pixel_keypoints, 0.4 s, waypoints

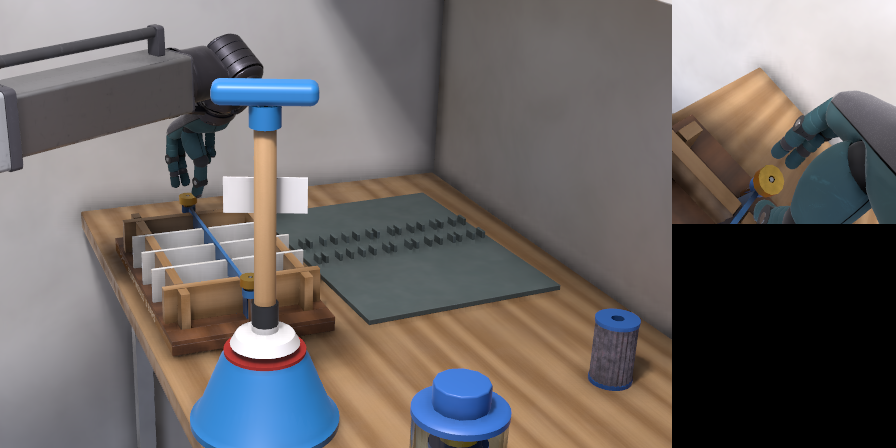R -223 -62 1692, -2 93 35, -56 -30 77, 38, tips 15 21 122, 24 74 123, 6 74 123, -8 31 78, -18 32 70. Base. Camera 683, 2 -93 -37

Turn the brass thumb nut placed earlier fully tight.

R350324504361447503342430505t500500500i500500500m500500500r500500499l501500500 B500500500
